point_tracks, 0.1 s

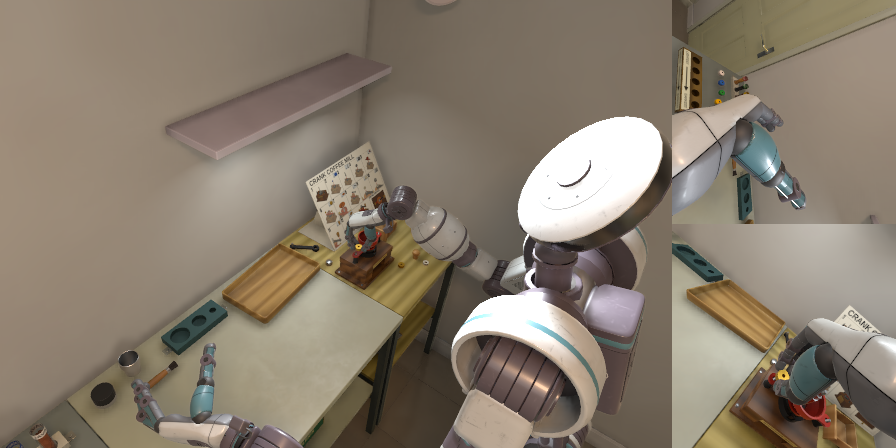R 80 74 1563, -6 76 65, -88 -35 32, 15, tips 22 38 153, 34 74 155, 9 74 154. L -299 273 835, -40 -67 63, 88 -47 6, 119, tips 21 14 152, 30 -130 154, 6 -130 154. Base. Camera 2001, 4 -78 -63
0: (361.5, 217.8, 1.485)
1: (362.7, 246.0, 1.557)
2: (353.5, 242.3, 1.568)
3: (0.022, 0.038, 0.153)
4: (0.034, 0.074, 0.155)
5: (0.009, 0.074, 0.154)
10: (186.8, 431.8, 0.760)
11: (208.1, 351.7, 0.840)
12: (140.4, 388.1, 0.831)
13: (0.021, 0.014, 0.152)
14: (0.030, -0.130, 0.154)
15: (0.006, -0.130, 0.154)
base: (0.000, 0.000, 0.000)

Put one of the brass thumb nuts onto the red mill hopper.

0: (358.7, 218.3, 1.492)
1: (358.8, 246.2, 1.564)
2: (353.4, 244.2, 1.571)
3: (0.022, 0.046, 0.150)
4: (0.033, 0.069, 0.153)
5: (0.008, 0.071, 0.153)
10: (187.1, 432.2, 0.759)
11: (208.5, 351.9, 0.839)
12: (140.7, 388.2, 0.830)
